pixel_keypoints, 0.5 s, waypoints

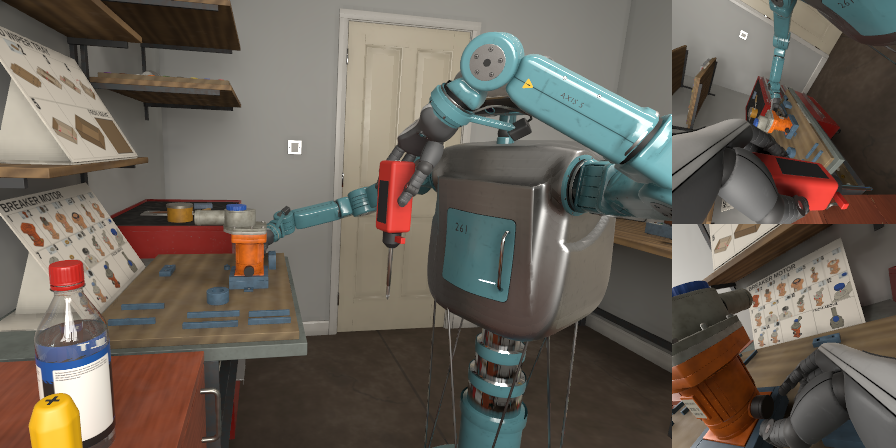R -249 97 1162, 13 59 -80, -98 -1 -17, 21, tips 15 22 124, 15 72 125, 6 43 74. L 92 -45 613, -43 90 7, 31 22 -92, 36, tips 15 -21 124, 21 -72 125, 5 -72 126. Base. Camera 392, 3 -98 -19

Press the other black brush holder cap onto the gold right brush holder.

R416511500419548499409548501t500508500i500493500m500500500 L593347501565457512553451490t503473492i499520494m501507498 B500501500
